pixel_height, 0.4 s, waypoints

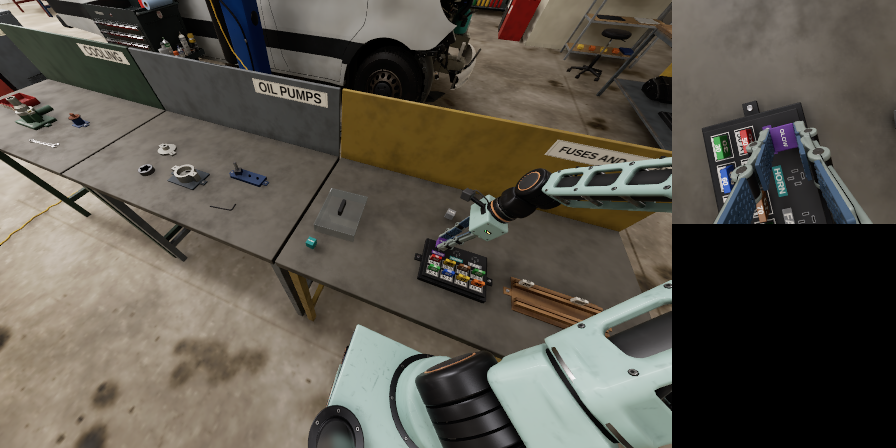R 345 603 368, -31 94 12, 39 1 92, 26. Base. Camera 677, 0 81 58, 100 0 0

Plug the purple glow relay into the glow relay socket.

R445240072500500500491 B500500500
